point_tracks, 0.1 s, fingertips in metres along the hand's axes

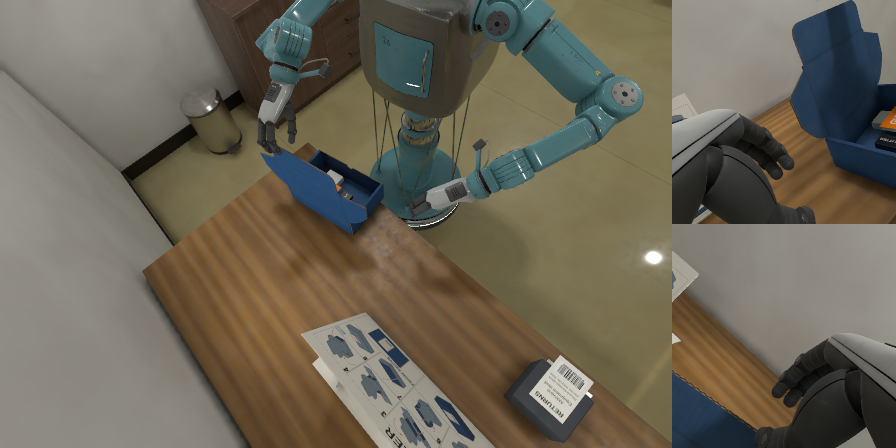R -123 -189 829, 12 67 73, -63 62 -46, 32, tips 15 23 124, 21 69 125, 4 71 125. L 223 -46 885, -23 24 94, 90 -33 30, 40, tips 15 -20 124, 21 -75 125, 4 -76 125. Base. Camera 960, -14 -46 -88
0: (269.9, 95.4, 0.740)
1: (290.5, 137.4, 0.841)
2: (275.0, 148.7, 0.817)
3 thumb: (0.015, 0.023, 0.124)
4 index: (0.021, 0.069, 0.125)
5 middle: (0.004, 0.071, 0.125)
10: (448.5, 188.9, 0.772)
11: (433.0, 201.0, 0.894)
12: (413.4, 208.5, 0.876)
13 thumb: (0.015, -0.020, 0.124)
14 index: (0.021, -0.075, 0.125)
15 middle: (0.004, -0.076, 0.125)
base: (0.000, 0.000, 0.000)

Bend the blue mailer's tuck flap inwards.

0: (270.2, 95.5, 0.741)
1: (290.1, 137.8, 0.840)
2: (276.0, 148.2, 0.819)
3 thumb: (0.016, 0.025, 0.124)
4 index: (0.021, 0.068, 0.125)
5 middle: (0.004, 0.070, 0.125)
10: (447.7, 196.3, 0.770)
11: (426.0, 202.7, 0.892)
12: (409.5, 211.4, 0.872)
13 thumb: (0.015, -0.023, 0.124)
14 index: (0.021, -0.071, 0.125)
15 middle: (0.004, -0.072, 0.125)
